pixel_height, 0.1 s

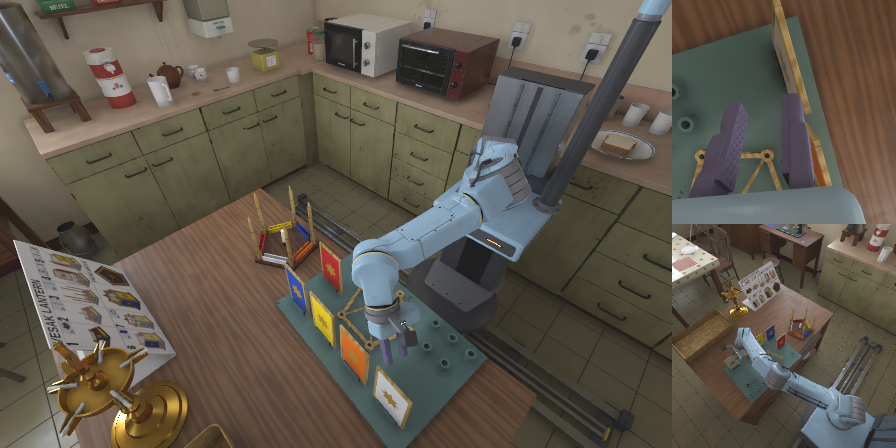R 87 634 283, 15 83 -53, -83 -18 -52, 28. Base. Camera 843, -2 69 73, 100 3 0

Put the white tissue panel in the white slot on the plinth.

R394371215502492502500 B500500500
